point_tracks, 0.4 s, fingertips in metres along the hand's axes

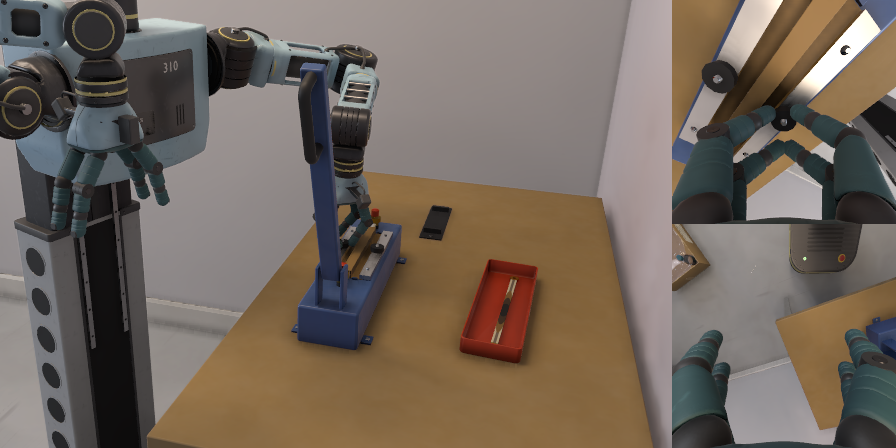R -279 -22 912, -3 92 39, 57 -30 77, 112, tips 19 -66 131, 19 66 131, -19 66 131, -19 -66 131. L 9 23 1368, -7 87 48, -92 13 -37, 13, tips 21 13 130, 19 -16 131, -19 -5 127, -19 7 127. Base. Camera 640, 3 -92 -38
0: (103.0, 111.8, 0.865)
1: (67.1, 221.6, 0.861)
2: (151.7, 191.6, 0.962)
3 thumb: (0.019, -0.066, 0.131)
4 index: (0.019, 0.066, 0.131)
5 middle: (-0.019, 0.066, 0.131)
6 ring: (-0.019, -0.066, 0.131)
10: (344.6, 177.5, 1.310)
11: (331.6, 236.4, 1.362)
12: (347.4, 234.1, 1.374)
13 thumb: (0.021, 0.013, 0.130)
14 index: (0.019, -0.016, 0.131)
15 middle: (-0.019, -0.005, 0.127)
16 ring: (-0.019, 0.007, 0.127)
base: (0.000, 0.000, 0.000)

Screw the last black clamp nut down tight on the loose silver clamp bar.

0: (102.8, 110.3, 0.867)
1: (67.0, 219.9, 0.863)
2: (151.4, 190.4, 0.964)
10: (344.2, 176.6, 1.312)
11: (334.2, 235.1, 1.366)
12: (344.2, 233.7, 1.374)
13 thumb: (0.019, 0.006, 0.127)
14 index: (0.019, -0.003, 0.126)
15 middle: (-0.019, -0.004, 0.126)
16 ring: (-0.019, 0.004, 0.126)
base: (0.000, 0.000, 0.001)
